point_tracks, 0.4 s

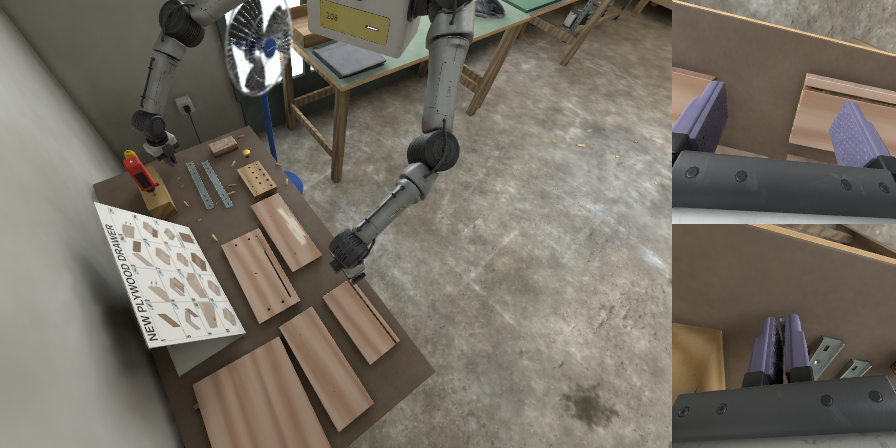R -622 -238 1161, -4 53 85, 53 -71 47, 7. L 31 121 906, 1 35 93, 57 77 -30, 94. Base. Camera 1700, 5 -53 -85
0: (155.0, 135.2, 1.059)
1: (166.6, 161.9, 1.155)
2: (172.1, 157.6, 1.167)
10: (346.7, 253.6, 0.794)
11: (357.0, 280.4, 0.889)
12: (334.6, 248.9, 0.923)
base: (0.000, 0.000, 0.000)

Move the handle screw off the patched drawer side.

0: (157.0, 138.9, 1.075)
1: (168.8, 164.4, 1.172)
2: (172.9, 161.1, 1.182)
10: (346.9, 253.7, 0.793)
11: (357.2, 280.4, 0.889)
12: (334.7, 249.0, 0.923)
